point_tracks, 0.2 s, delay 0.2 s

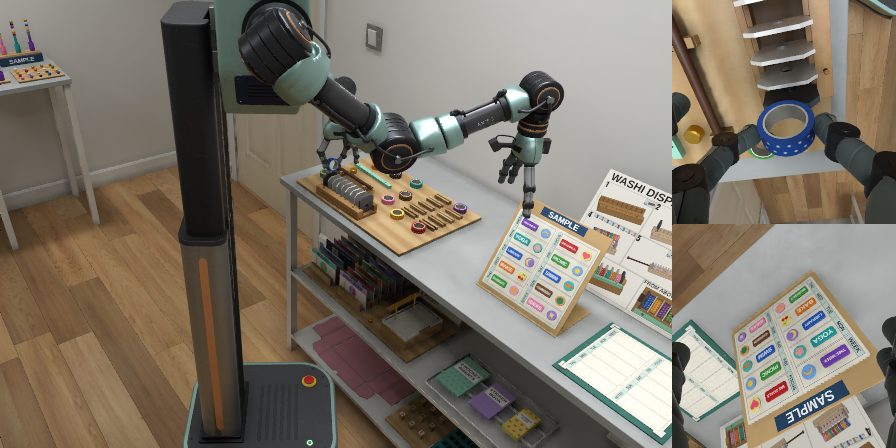R 401 -68 1299, -4 84 54, -5 -55 84, 126, tips 0 -75 146, 12 74 147, -12 74 147. L -5 -193 1802, -9 77 63, -90 20 -38, 59, tips 0 29 149, 12 -71 147, -12 -23 150. Base. Camera 943, 4 -84 -55
0: (527.3, 143.3, 1.234)
1: (526.0, 209.9, 1.238)
2: (505.8, 176.8, 1.360)
3: (0.000, -0.075, 0.146)
4: (0.012, 0.074, 0.147)
5: (-0.012, 0.074, 0.147)
10: (336.8, 126.2, 1.726)
11: (321.6, 162.4, 1.787)
12: (344.7, 158.2, 1.817)
13: (0.000, 0.029, 0.149)
14: (0.012, -0.071, 0.147)
15: (-0.012, -0.023, 0.150)
base: (0.000, 0.000, 0.000)

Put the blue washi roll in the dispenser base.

0: (527.3, 143.2, 1.234)
1: (526.1, 209.8, 1.238)
2: (505.9, 176.7, 1.361)
10: (337.4, 126.4, 1.719)
11: (324.3, 162.3, 1.783)
12: (343.0, 158.8, 1.807)
13: (0.000, 0.024, 0.148)
15: (-0.012, -0.016, 0.149)
